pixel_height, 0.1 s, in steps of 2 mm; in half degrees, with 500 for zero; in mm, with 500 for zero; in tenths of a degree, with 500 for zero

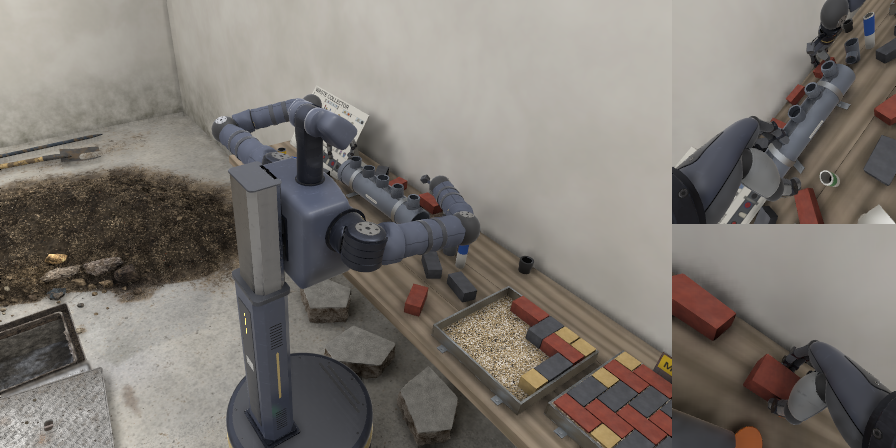R 449 1056 1555, 0 100 0, 86 0 50, 42, tips 16 18 124, 23 75 125, 5 74 125, -10 40 59, -21 40 54. L 34 867 1718, 0 100 0, -98 0 -19, 54, tips 15 -13 125, 24 -81 126, 6 -81 125, -10 -40 66, -22 -39 59. Base. Camera 1875, 1 56 83, 100 -2 0

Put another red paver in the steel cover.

R455217429500500500485t503542484i498477494m500478492r500501498l500501499 L339154504500500500499t500500500i500500500m500500500r500500500l500500499 B500500500
